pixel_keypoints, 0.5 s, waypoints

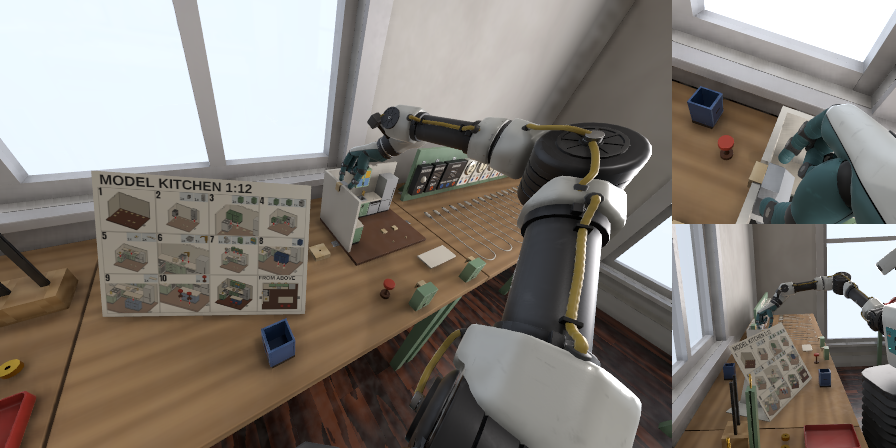R 32 -129 664, -47 80 37, -47 -58 67, 22, tips 15 21 124, 15 72 125, 7 43 74, -10 41 64, -22 40 57. Base. Head -45 30. Camera 503, 13 -79 -61

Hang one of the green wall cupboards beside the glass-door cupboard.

R520362406506433409496421418t500499500i500500500m500500501r500499502l501500502 B500500500
